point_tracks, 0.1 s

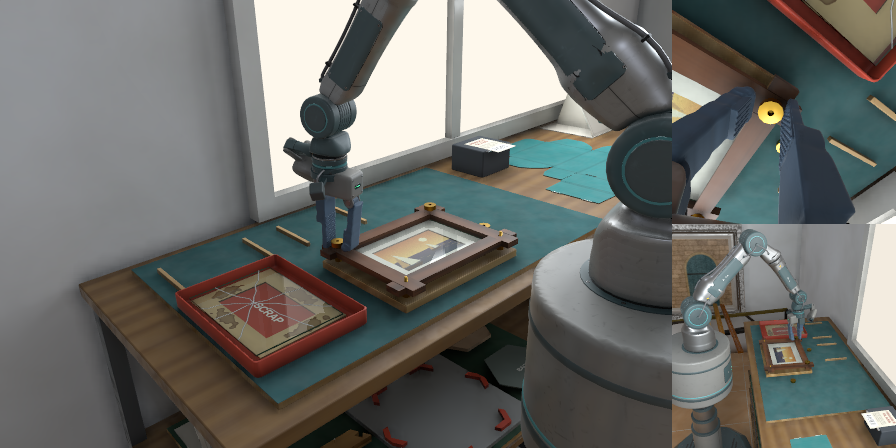R -8 31 1136, 2 90 44, -82 -24 52, 32. Base. Camera 557, -6 -91 -40
0: (329.2, 181.0, 1.084)
1: (341.8, 242.6, 1.123)
2: (319.6, 235.8, 1.150)
base: (0.000, 0.000, 0.000)

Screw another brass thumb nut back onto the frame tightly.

0: (328.2, 181.2, 1.081)
1: (342.4, 241.0, 1.128)
2: (315.3, 240.0, 1.132)
